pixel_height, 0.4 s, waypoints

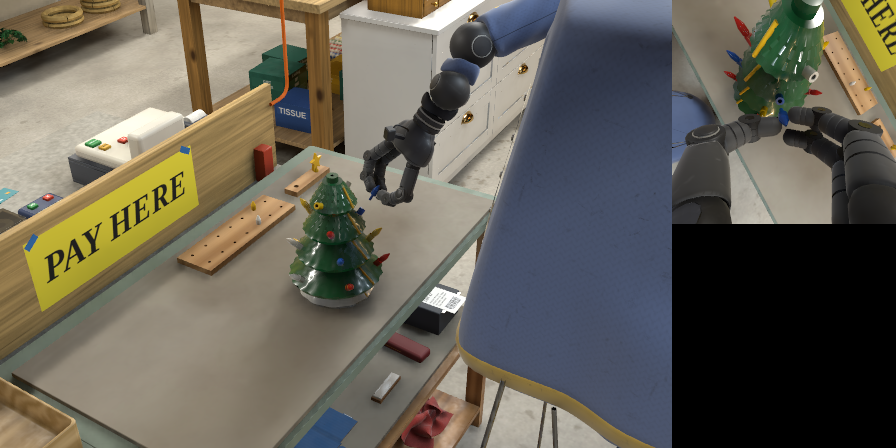R 56 859 1440, -54 84 -5, -41 -20 89, 3, tips 0 -14 158, 15 14 160, -15 10 159. Base. Camera 1070, -2 54 84, 100 3 0

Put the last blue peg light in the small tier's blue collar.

R374196208500500501499t500500500i500498500m500500500
